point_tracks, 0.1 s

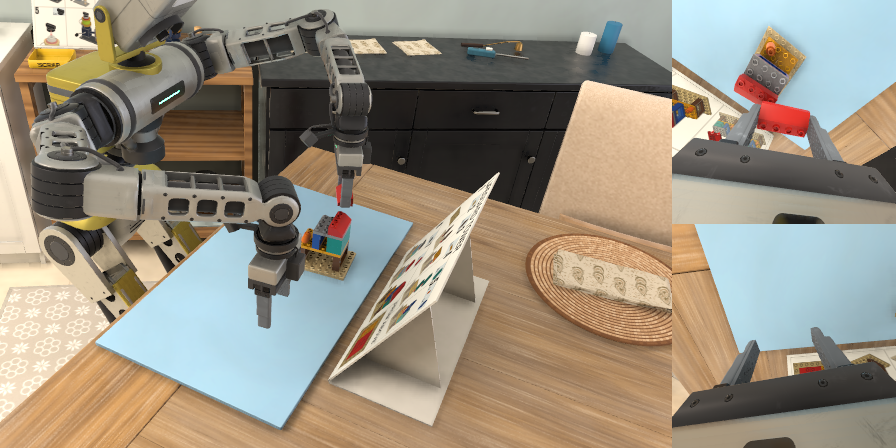R -104 135 1013, -8 81 58, 30 -53 79, 73. L 17 -67 1256, -8 81 58, -6 -59 81, 63. Base. Camera 835, 8 -81 -58
0: (275.0, 247.3, 0.943)
1: (262.3, 321.6, 0.976)
2: (283.6, 286.3, 1.049)
10: (348.1, 140.0, 1.187)
11: (341.7, 180.6, 1.290)
12: (344.6, 202.1, 1.223)
base: (0.000, 0.000, 0.000)

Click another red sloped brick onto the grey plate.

0: (275.0, 247.4, 0.943)
1: (262.3, 321.7, 0.976)
2: (283.6, 286.4, 1.049)
10: (339.3, 142.2, 1.172)
11: (336.5, 184.6, 1.271)
12: (332.8, 203.4, 1.212)
